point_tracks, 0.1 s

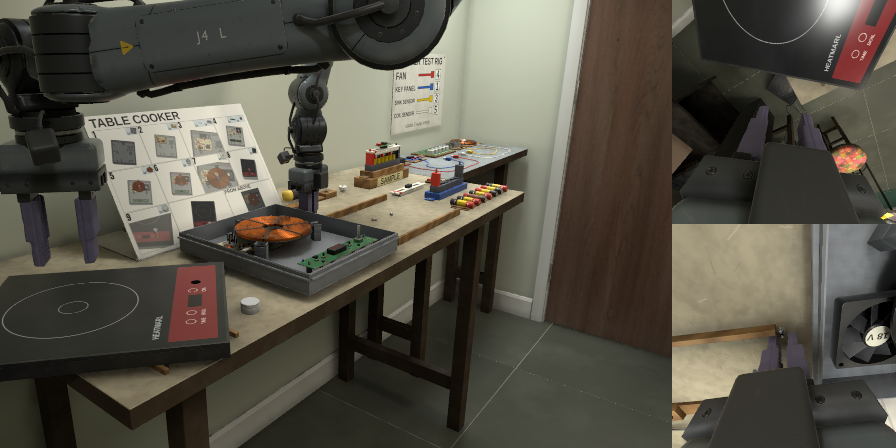R -65 -16 1289, -2 95 30, -56 24 -79, 12. L -302 30 608, -1 95 30, 98 -5 21, 40. Base. Camera 1195, 2 -95 -30
0: (307.6, 166.5, 1.252)
1: (311.5, 214.6, 1.301)
2: (303.6, 217.8, 1.276)
10: (50.0, 143.1, 0.571)
11: (94.1, 248.3, 0.614)
12: (36.1, 251.7, 0.601)
base: (0.000, 0.000, 0.000)

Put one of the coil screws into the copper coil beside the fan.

0: (307.4, 168.8, 1.254)
1: (311.3, 216.8, 1.303)
2: (303.3, 219.9, 1.278)
10: (50.0, 143.1, 0.571)
11: (94.1, 248.3, 0.614)
12: (36.0, 251.7, 0.601)
